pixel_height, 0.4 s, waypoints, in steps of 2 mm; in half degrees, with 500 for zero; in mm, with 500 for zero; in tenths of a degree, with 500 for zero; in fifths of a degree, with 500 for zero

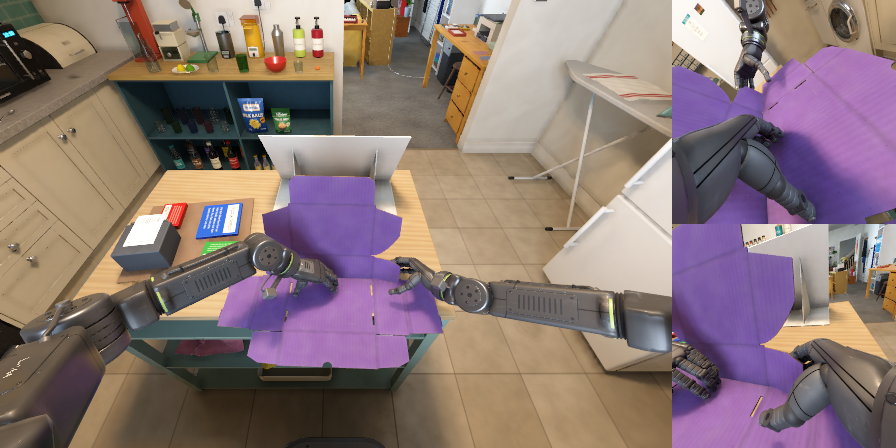R 140 586 358, -79 61 3, 3 -1 100, 61, tips 13 3 104, 18 77 105, 4 76 106, -10 76 102, -23 77 91. L -53 619 341, 3 100 1, -99 3 -14, 81, tips 13 11 103, 18 -89 104, 4 -90 105, -11 -90 103, -23 -87 86. Base. Head 0 47. Camera 1493, 0 73 68, 100 0 0

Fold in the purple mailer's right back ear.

R375290458500504500499t500500500i500498500r500500500l500500500 L314291434499500503500t500499501i500500500m498501500r500500500l500499499 B500500500
